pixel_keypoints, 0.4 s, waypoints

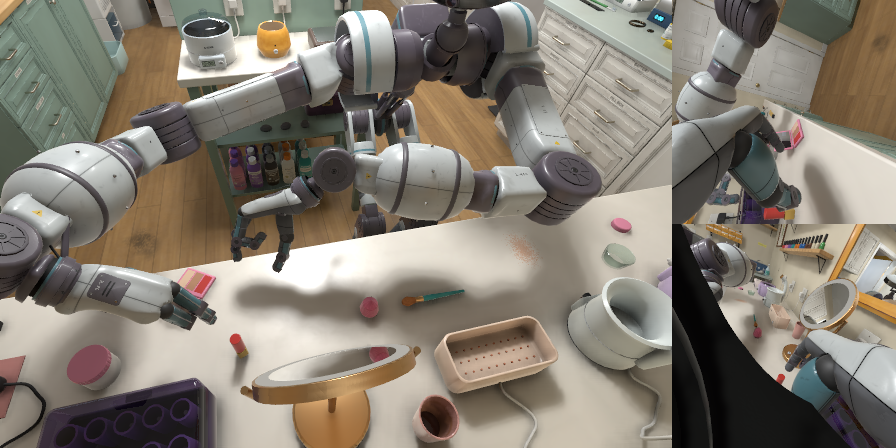R -260 145 572, 16 47 87, 95 17 -26, 46, tips 22 16 154, 21 109 155, 9 54 93. L -168 71 714, -24 94 22, 97 25 1, 44, tips 21 -11 154, 21 -97 155, 8 -55 93. Camera 1489, 3 -63 -77

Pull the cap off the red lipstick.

R302658409347660433370677435t500512500i500483500m500500500 L454506444443593438425579453t500484500i501510500m500500500
